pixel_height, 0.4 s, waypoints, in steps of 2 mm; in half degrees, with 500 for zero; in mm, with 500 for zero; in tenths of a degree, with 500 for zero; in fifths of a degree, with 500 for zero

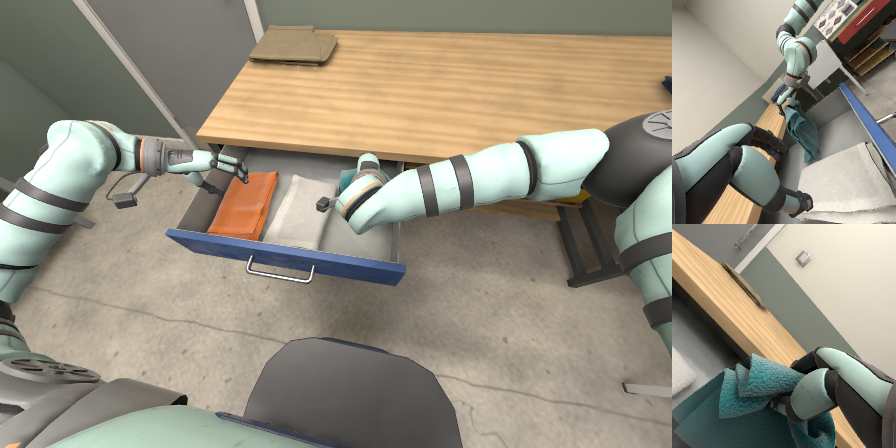R 48 407 348, 8 92 39, 18 -40 90, 7, tips 10 32 103, 17 51 104, 4 53 105. L -240 361 301, 33 94 9, -91 34 -25, 53, tips 13 -6 105, 18 -72 105, 4 -72 105. Base. Head 12 46. Camera 1232, -4 87 49, 100 5 0

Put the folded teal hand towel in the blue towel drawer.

R359217375465500507493t507534479i500477488m500486494 L230184436500500500501t500500500i500500500m500500500 B500500500
